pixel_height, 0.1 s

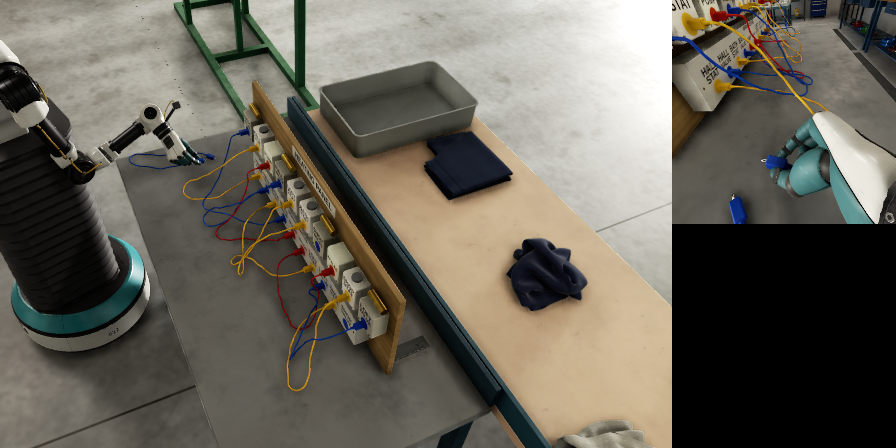R -439 1456 1686, 63 76 14, 22 0 -98, 4, tips 15 32 124, 16 58 126, 7 44 64, -10 41 57, -22 42 51. Base. Camera 1506, 3 72 69, 100 -4 0

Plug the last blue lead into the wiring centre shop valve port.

R196148098501496496496t501511497i502490497m500500500r500501499l500500500 B500500500
